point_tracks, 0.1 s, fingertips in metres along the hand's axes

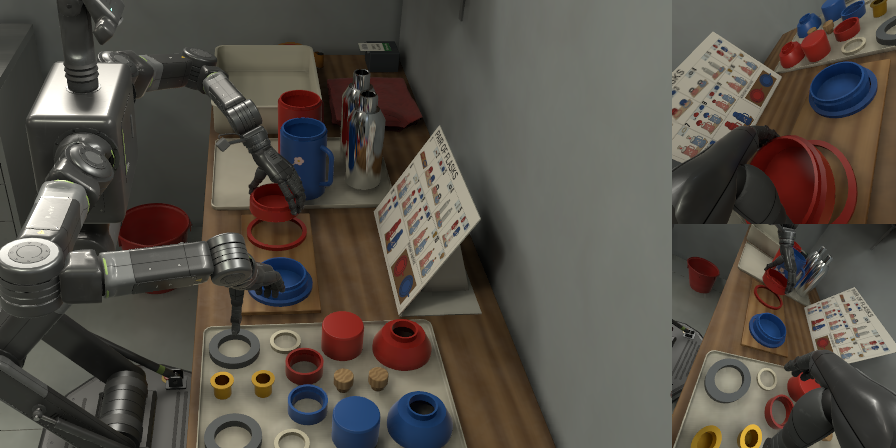R -164 160 1500, -4 82 57, 34 -52 78, 96, tips 15 -12 123, 21 106 124, 4 106 125, -13 107 122, -28 104 102. L -155 -54 1969, -5 82 56, -82 -35 44, 96, tips 15 22 118, 21 -114 119, 4 -114 122, -12 -113 119, -28 -106 101. Base. Camera 1181, 4 -82 -57
0: (246.7, 257.1, 1.432)
1: (234.9, 326.9, 1.455)
2: (260.8, 289.7, 1.546)
3 thumb: (0.015, -0.012, 0.123)
4 index: (0.021, 0.106, 0.124)
5 middle: (0.004, 0.106, 0.125)
6 ring: (-0.013, 0.107, 0.122)
7 little: (-0.028, 0.104, 0.102)
10: (273.0, 159.3, 1.901)
11: (254.5, 193.3, 1.995)
12: (291.3, 209.3, 1.943)
13 thumb: (0.015, 0.022, 0.118)
14 index: (0.021, -0.114, 0.119)
15 middle: (0.004, -0.114, 0.122)
16 ring: (-0.012, -0.113, 0.119)
17 little: (-0.028, -0.106, 0.101)
base: (0.000, 0.000, 0.000)

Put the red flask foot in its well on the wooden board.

0: (246.7, 257.2, 1.432)
1: (234.9, 327.0, 1.455)
2: (260.8, 289.8, 1.546)
10: (274.3, 173.4, 1.907)
11: (256.1, 206.8, 2.001)
12: (292.9, 222.9, 1.949)
13 thumb: (0.013, 0.005, 0.123)
14 index: (0.020, -0.106, 0.122)
15 middle: (0.005, -0.103, 0.124)
16 ring: (-0.012, -0.109, 0.120)
